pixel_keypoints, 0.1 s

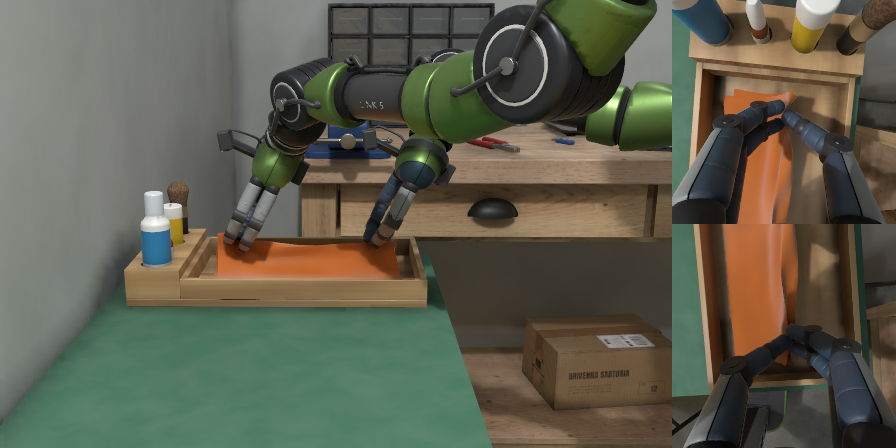R 58 19 1097, -45 86 22, 1 -25 97, 0, tips 0 0 143, 12 11 145, -12 14 146. L -131 17 1105, -45 86 23, 1 -25 97, 0, tips 0 7 145, 12 -8 146, -12 -6 146. Base. Camera 352, 0 -97 -25

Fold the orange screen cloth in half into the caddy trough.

R581422520541539520540533520t500505498i500498500m500495499 L442422520406531522404537518t500492496i500506497m500507497 B500500500
